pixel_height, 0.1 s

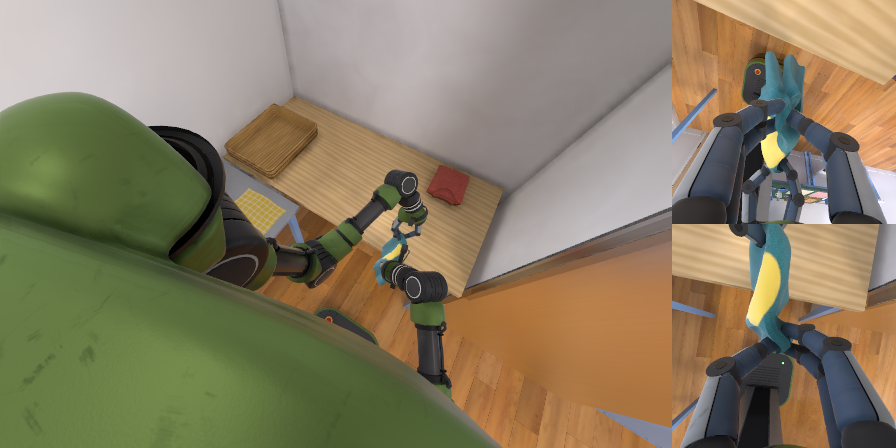R 207 759 219, 27 89 37, 93 -15 -33, 0, tips 0 -11 143, 12 5 146, -12 2 146. L 241 759 339, -7 97 -23, 95 0 -31, 0, tips 0 9 144, 12 -7 146, -12 -8 146. Base. Camera 1022, 0 89 45, 100 0 0

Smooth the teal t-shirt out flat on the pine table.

R387270263503512508500t500520490i500482491m500483491 L398239264501514499500t500481490i500516492m500516492
